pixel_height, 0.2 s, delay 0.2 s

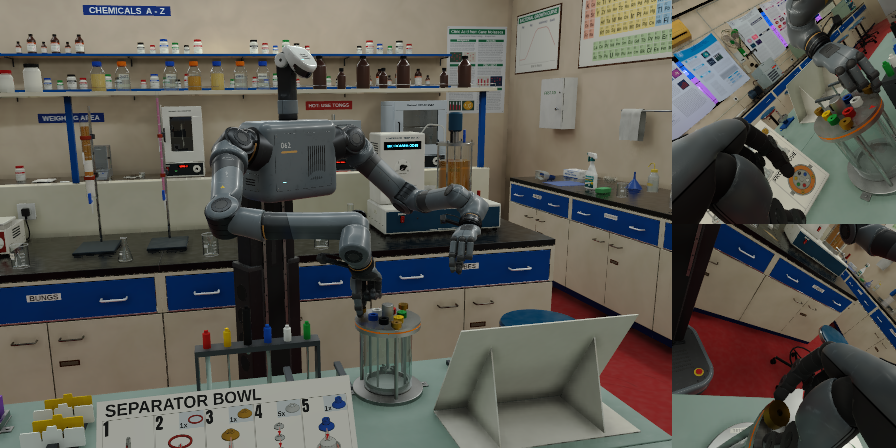R 62 517 1463, 0 100 0, 37 0 93, 18, tips 17 22 124, 26 70 125, 6 44 75, -13 40 67. L 333 449 1590, -12 94 -32, 33 35 88, 19, tips 16 -22 123, 26 -71 125, 6 -44 74, -13 -41 66. Base. Camera 730, 0 20 98, 100 2 0

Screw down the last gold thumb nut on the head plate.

R362307213499503500494t501507499i500496499m500500499r500500499 L457267281t500500500i500500500m500500499r500500500 B500500500
